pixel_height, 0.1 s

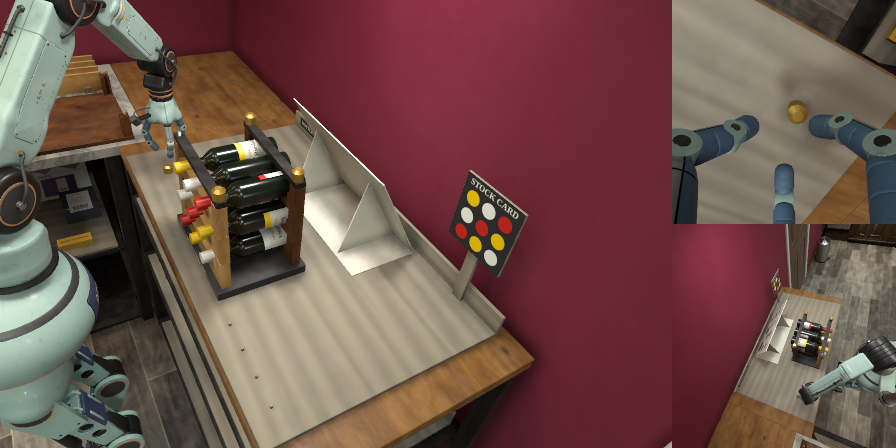R -391 763 1164, 0 100 -2, -45 2 90, 48, tips 0 -32 147, 28 16 146, -27 16 146. Base. Camera 868, 7 65 76, 99 -11 0

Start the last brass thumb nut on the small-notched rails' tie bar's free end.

R165151082503492500501t500500500i501500500m499500500 B500500500
